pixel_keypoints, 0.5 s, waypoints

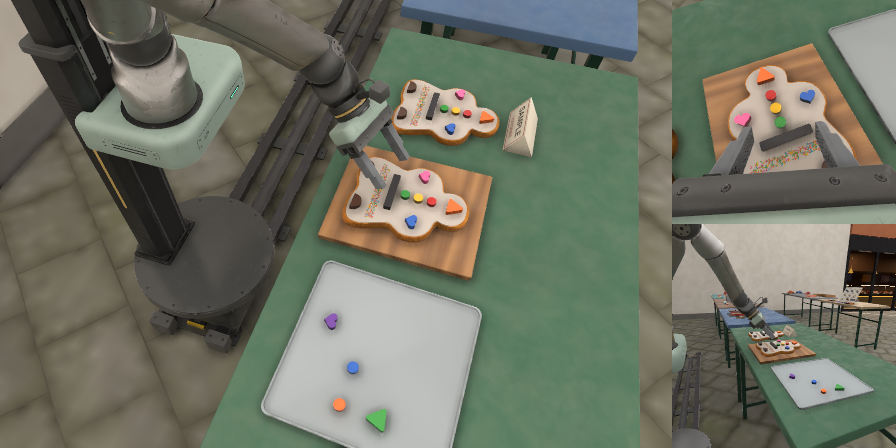R 96 -100 910, 54 74 40, -57 68 -47, 70. Camera 783, 1 -57 -82

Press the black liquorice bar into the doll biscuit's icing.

R502257438559317456518385431
